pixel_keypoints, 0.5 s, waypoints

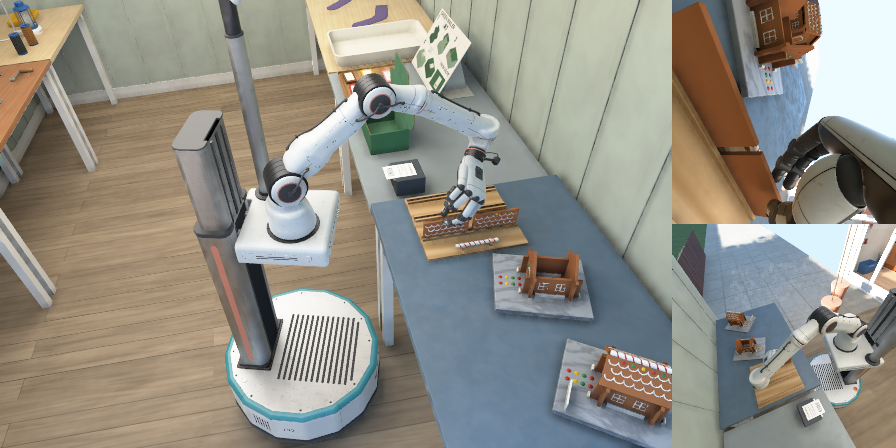R 358 -25 1635, -58 70 43, 19 62 -76, 22, tips 21 43 176, 34 86 178, 9 88 178, -14 57 94, -30 55 85. Base. Camera 1218, -8 -73 -68

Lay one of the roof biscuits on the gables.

R634455509606491505609499513t500507500i500488499m500490500r500500500l500501499 B500500500
